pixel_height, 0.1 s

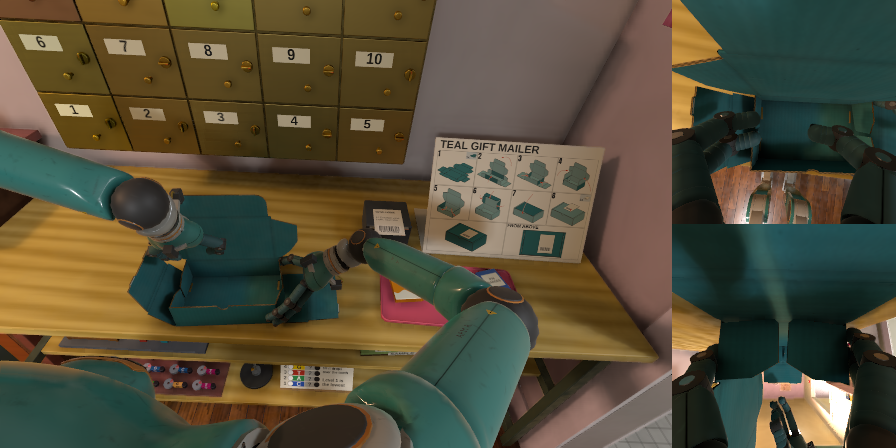R -110 619 475, -81 58 -4, 10 7 -99, 126, tips 0 -75 143, 12 73 147, -12 72 146. L -267 512 482, -2 89 45, 100 -1 7, 46, tips 0 32 130, 12 -31 131, -12 -31 131. Base. Camera 651, 3 66 75, 100 -4 0

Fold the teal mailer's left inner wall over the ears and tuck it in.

R275289031500500500490t500510503i500488504m500493502 L170247151500502499499t500500500i500500500m500500499 B500500500
